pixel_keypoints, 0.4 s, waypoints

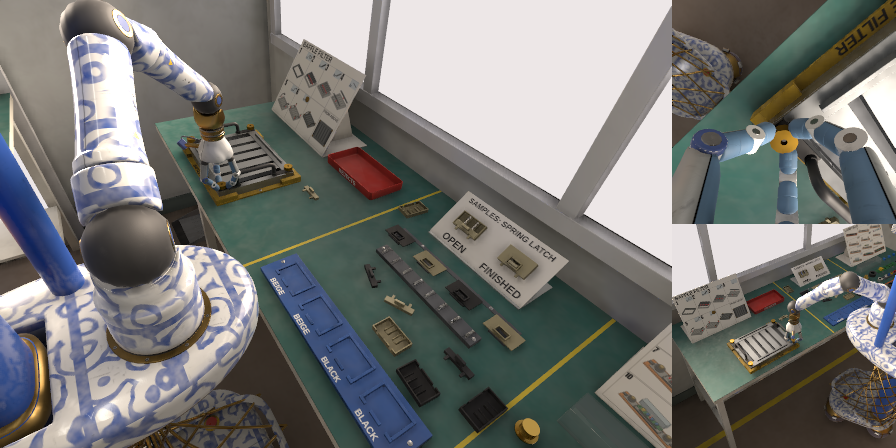R -325 -114 1061, -6 75 66, 61 -49 62, 19, tips 0 -17 145, 16 4 145, -13 12 145. Base. Camera 677, 6 -75 -66

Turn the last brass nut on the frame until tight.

R379383499382441504389435495t500521489i470493481m523476480
